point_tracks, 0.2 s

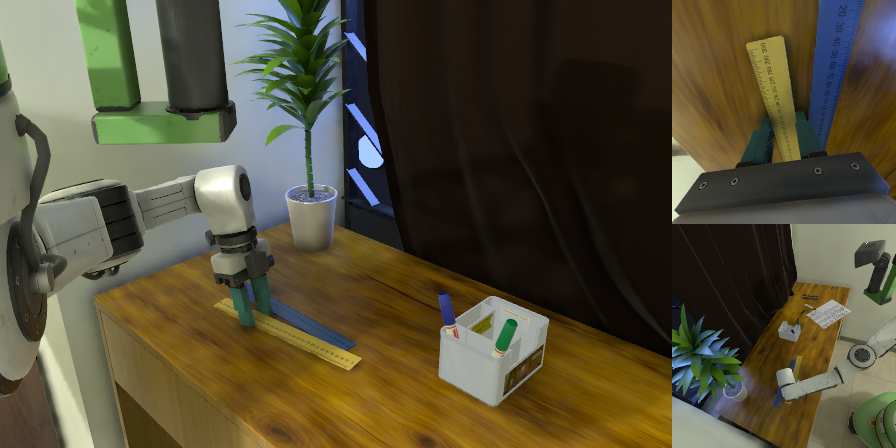R -139 155 1047, 19 94 28, 62 -33 71, 33. Camera 579, -2 -91 -41
0: (238.8, 247.8, 1.013)
1: (243.7, 319.0, 1.028)
2: (265.5, 305.6, 1.065)

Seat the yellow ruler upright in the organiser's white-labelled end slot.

0: (240.0, 237.0, 1.000)
1: (245.3, 308.4, 1.018)
2: (265.3, 296.9, 1.051)
